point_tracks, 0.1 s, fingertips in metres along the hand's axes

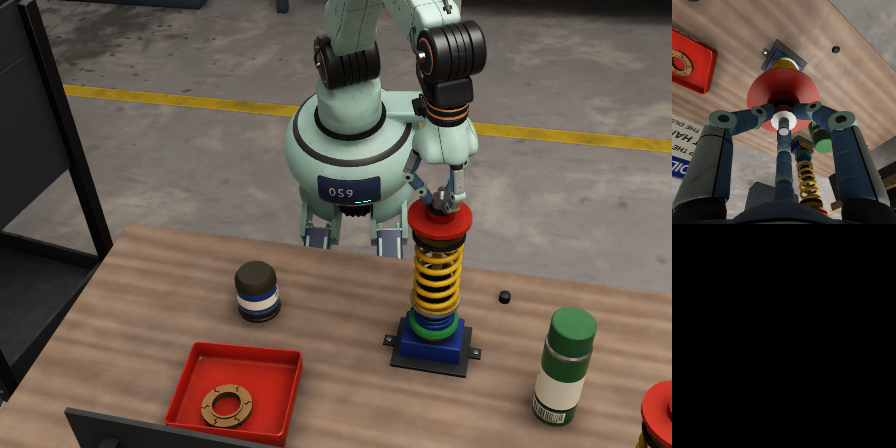R 164 -41 1170, 4 75 66, 99 8 -15, 23, tips 0 -20 146, 17 10 146, -16 10 146. Base. Camera 1097, -4 -76 -65
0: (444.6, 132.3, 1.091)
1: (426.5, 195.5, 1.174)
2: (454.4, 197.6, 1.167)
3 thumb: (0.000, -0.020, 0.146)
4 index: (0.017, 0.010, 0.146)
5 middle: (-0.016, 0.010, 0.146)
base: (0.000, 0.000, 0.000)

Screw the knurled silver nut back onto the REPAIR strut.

0: (444.3, 131.6, 1.091)
1: (432.5, 192.8, 1.176)
2: (448.4, 199.1, 1.163)
3 thumb: (0.000, -0.003, 0.136)
4 index: (-0.005, -0.002, 0.133)
5 middle: (0.006, -0.004, 0.131)
